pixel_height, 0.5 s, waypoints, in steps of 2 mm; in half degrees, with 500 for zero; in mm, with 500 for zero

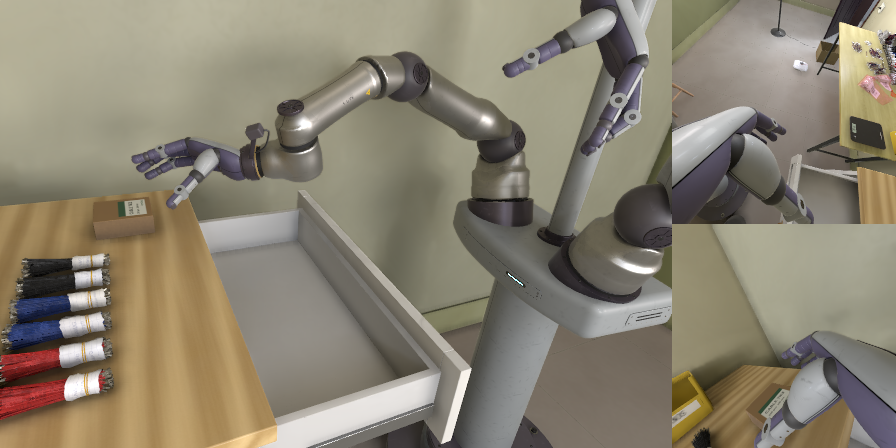R -284 311 716, -74 41 -54, -65 -23 72, 106, tips 16 -12 136, 28 115 137, 5 116 138, -18 116 134. L 264 96 530, -67 72 -21, -69 -49 53, 106, tips 17 12 136, 28 -115 137, 6 -116 138, -18 -116 134. Camera 1284, 3 46 89, 100 -7 0

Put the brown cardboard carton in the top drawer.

R129188482500500500500t500500500i500500500m500500500r500500500
